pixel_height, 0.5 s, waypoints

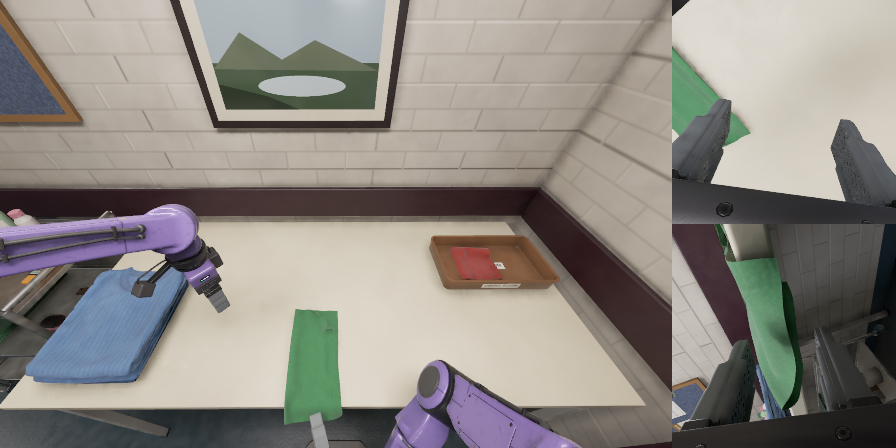R -47 767 94, -32 22 92, 0 97 -24, 48. L -285 496 299, 0 100 0, -71 0 70, 80. Base. Head 0 43. Camera 758, 0 68 73, 100 0 0

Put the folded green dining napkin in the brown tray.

R311418019498501500500 L212292262 B500500500 E500500
